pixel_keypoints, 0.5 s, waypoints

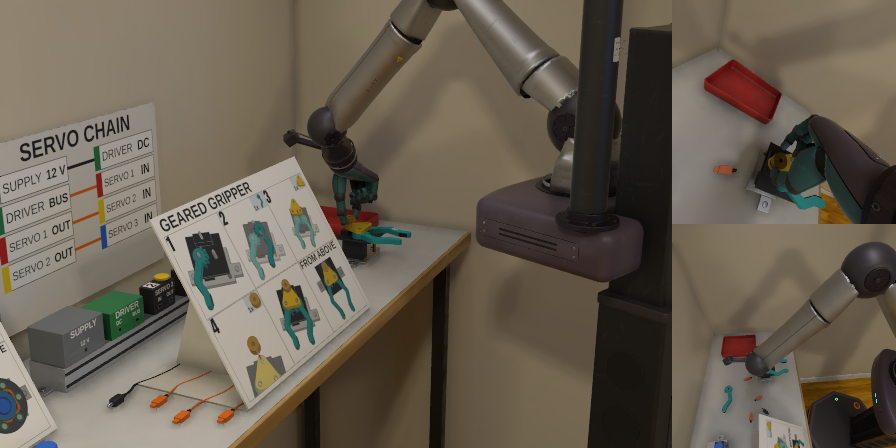R 29 -18 1944, 0 95 31, 51 -26 82, 19, tips 15 23 125, 15 70 125, 6 43 74, -10 40 66, -22 39 59. Base. Camera 650, -1 -95 -30

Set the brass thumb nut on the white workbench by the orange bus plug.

R511402499504487507519487489t500501500i500501501m500500500r500500500l500500499 B500500500
